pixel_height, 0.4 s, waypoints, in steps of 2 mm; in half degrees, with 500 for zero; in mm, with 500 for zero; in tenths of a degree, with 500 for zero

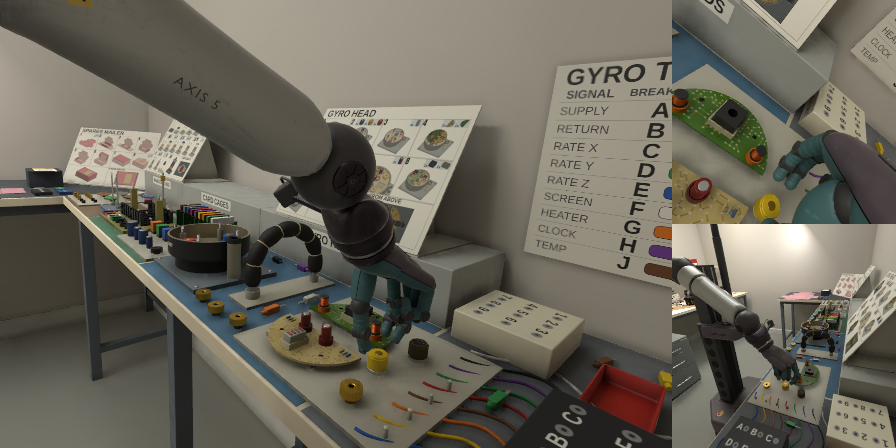R 70 229 423, 0 100 0, 73 1 69, 35, tips 15 22 124, 24 72 125, 6 72 125, -10 40 66, -22 39 59. Base. Camera 1081, 1 21 98, 100 -7 0

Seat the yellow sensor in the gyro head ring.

R378353414500500500501t500500500i501501500m500500500r500500500l500500500 B500500500
